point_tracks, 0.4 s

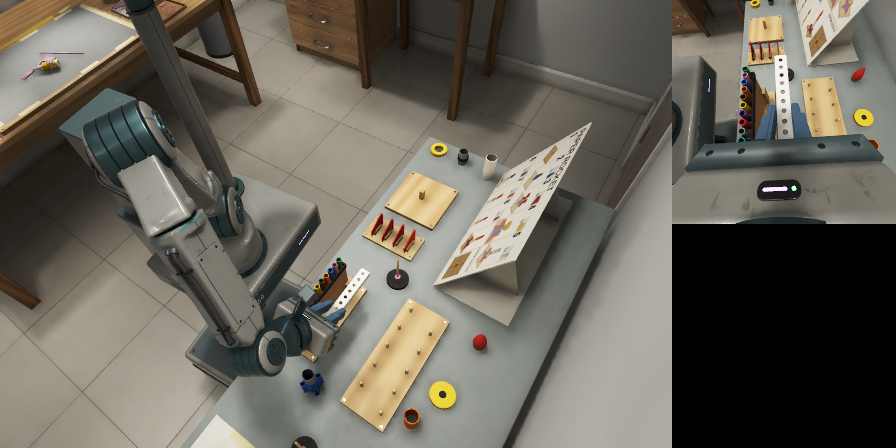R -5 168 884, 51 -13 85, 80 44 -42, 20. Base. Camera 1785, -11 -57 -81
0: (296.6, 329.7, 0.782)
1: (324.4, 303.9, 0.892)
2: (341.0, 314.6, 0.875)
base: (0.000, 0.000, 0.000)

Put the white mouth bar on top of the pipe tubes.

0: (286.9, 325.9, 0.789)
1: (317.1, 301.2, 0.897)
2: (330.7, 310.1, 0.883)
